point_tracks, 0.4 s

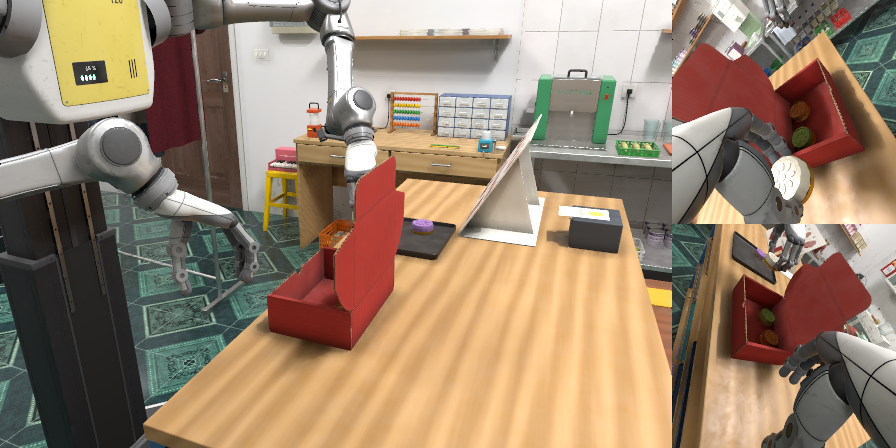R -184 81 778, 10 97 21, 86 -19 48, 71, tips 11 7 134, 25 95 136, 6 94 135, -11 95 131. L 60 -27 1119, 20 92 34, 7 -36 93, 50, tips 13 -18 134, 25 -84 135, 7 -85 135, -12 -79 131. Base. Camera 1366, -1 -94 -35
0: (200.6, 198.5, 0.753)
1: (182.5, 284.3, 0.756)
2: (241.5, 269.8, 0.800)
3: (0.011, 0.007, 0.134)
4: (0.025, 0.095, 0.136)
5: (0.006, 0.094, 0.135)
6: (-0.011, 0.095, 0.131)
10: (352.0, 157.1, 1.077)
11: (362.9, 205.0, 1.151)
12: (362.3, 216.0, 1.086)
13: (0.013, -0.018, 0.134)
14: (0.025, -0.084, 0.135)
15: (0.007, -0.085, 0.135)
16: (-0.012, -0.079, 0.131)
base: (0.000, 0.000, 0.000)

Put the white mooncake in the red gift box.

0: (200.5, 198.8, 0.753)
1: (182.4, 284.7, 0.756)
2: (241.5, 270.0, 0.800)
3: (0.011, 0.008, 0.134)
10: (324.3, 165.7, 1.017)
11: (338.5, 217.5, 1.081)
12: (333.5, 227.1, 1.031)
13: (0.014, -0.031, 0.132)
14: (0.024, -0.076, 0.134)
15: (0.007, -0.079, 0.134)
